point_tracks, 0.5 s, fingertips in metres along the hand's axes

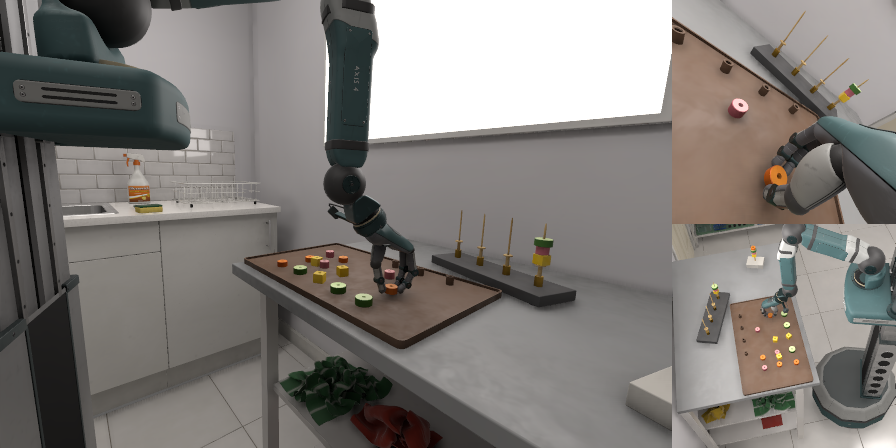R 114 126 649, -3 99 16, 95 -2 30, 21, tips 16 28 124, 24 64 125, 6 64 126. Base. Camera 257, 2 -99 -16
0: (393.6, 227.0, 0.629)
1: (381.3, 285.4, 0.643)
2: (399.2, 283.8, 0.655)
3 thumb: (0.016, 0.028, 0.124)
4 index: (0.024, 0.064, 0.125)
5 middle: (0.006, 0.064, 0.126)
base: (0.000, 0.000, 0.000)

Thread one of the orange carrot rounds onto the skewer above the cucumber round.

0: (426.5, 199.9, 0.626)
1: (416.6, 258.9, 0.642)
2: (427.9, 258.3, 0.649)
3 thumb: (0.016, 0.033, 0.123)
4 index: (0.024, 0.062, 0.125)
5 middle: (0.006, 0.061, 0.125)
